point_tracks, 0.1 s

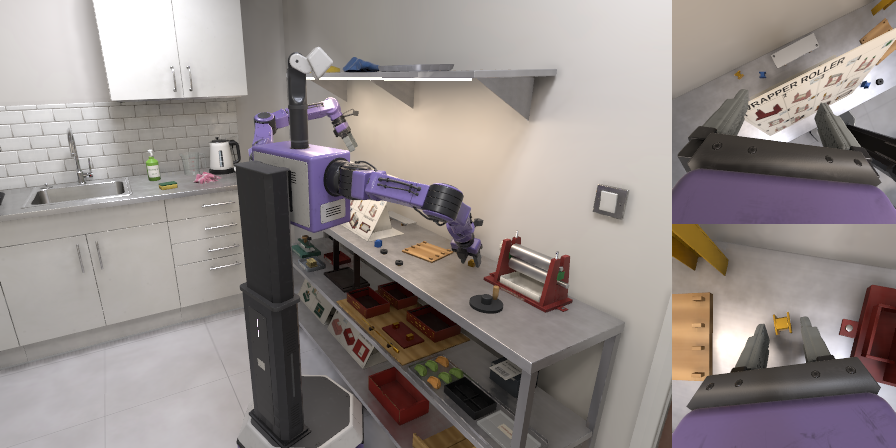R 498 137 1582, 39 62 68, 76 20 -62, 45. L 82 -368 2052, 49 84 22, -15 33 -93, 94. Base. Camera 691, -2 -94 -33
0: (464.1, 240.8, 1.500)
1: (461.6, 257.9, 1.602)
2: (478.6, 262.4, 1.561)
10: (339.8, 123.6, 2.025)
11: (350.6, 148.0, 1.999)
12: (353.4, 144.1, 2.105)
base: (0.000, 0.000, 0.000)

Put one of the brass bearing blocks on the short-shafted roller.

0: (464.1, 240.8, 1.500)
1: (466.7, 259.2, 1.589)
2: (473.3, 261.0, 1.574)
10: (339.8, 123.6, 2.026)
11: (350.6, 148.0, 1.999)
12: (353.4, 144.1, 2.105)
